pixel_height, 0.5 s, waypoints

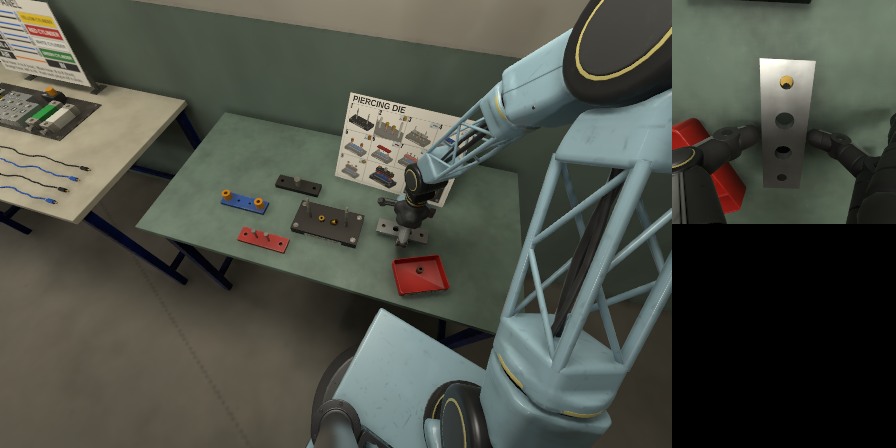R 223 797 446, -1 100 0, 30 0 95, 54, tips 0 -40 163, 30 124 157, 0 37 165, -30 124 157. Camera 821, 0 86 51, 100 0 0

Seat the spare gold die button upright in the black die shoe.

R401230021500500500477t500517495i500493506m500474487r500495504
